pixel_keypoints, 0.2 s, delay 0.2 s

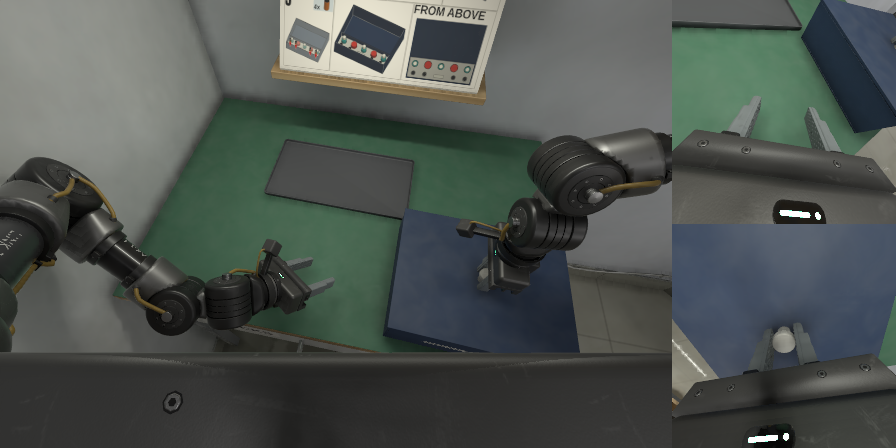R 292 105 621, 0 51 86, 22 -84 49, 27. L -39 104 678, 67 -12 74, 66 54 -52, 62. Base. Head 0 60. Camera 689, 0 -50 -87

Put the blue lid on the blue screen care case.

R674542510645587519645573498 L436592500 E501500
